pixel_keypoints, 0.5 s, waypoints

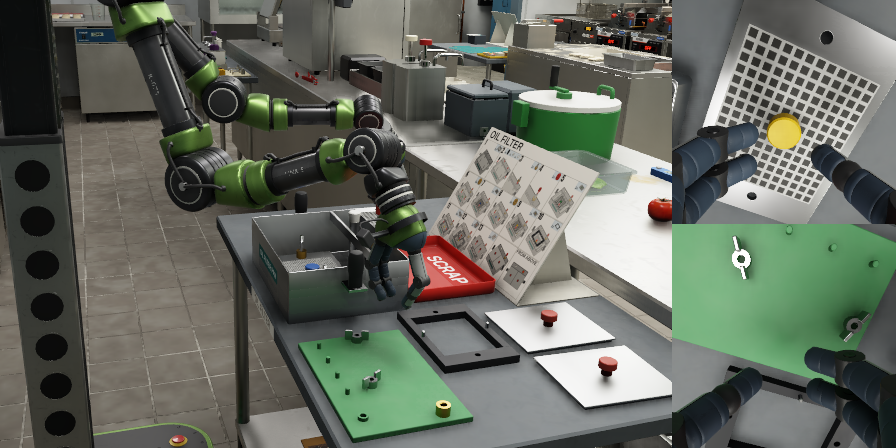R 98 114 1243, -4 94 35, -67 -28 68, 28, tips 0 -23 145, 12 22 146, -12 22 146. L 131 -66 1962, -2 94 33, 83 -17 53, 35, tips 0 27 146, 12 -25 146, -12 -25 146. Base. Camera 650, 2 -94 -33

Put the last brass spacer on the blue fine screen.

R616635394622758391597732401t500499500i500500500m500500500 L552392500t500500500i500501500m500501500 B500500500
